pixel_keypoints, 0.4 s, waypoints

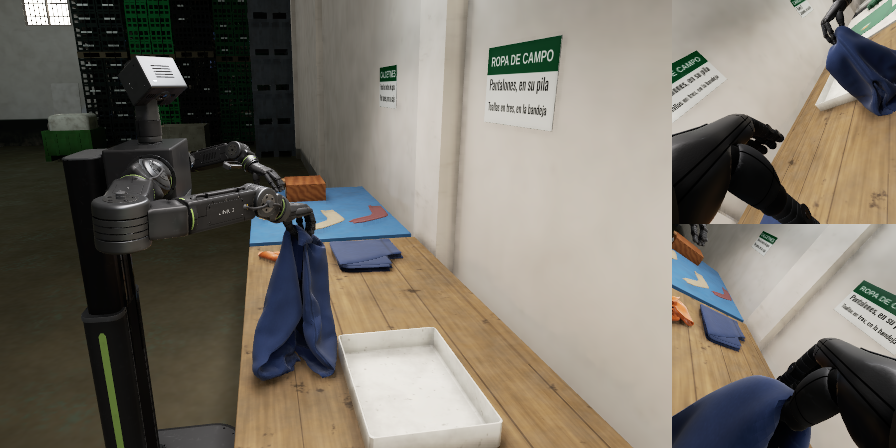R -87 22 1202, 26 77 58, 53 -62 59, 4, tips 14 26 105, 18 43 106, 2 42 107, -11 40 103, -23 40 91. L -238 -109 1652, 29 96 6, -75 19 63, 81, tips 13 10 103, 18 -89 104, 3 -90 105, -11 -90 102, -24 -88 86. Base. Camera 1470, -1 -96 -28

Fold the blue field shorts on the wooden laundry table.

R455467560466524556470518552t503534484i497479489m502488493r500500499l501500501 L421403500
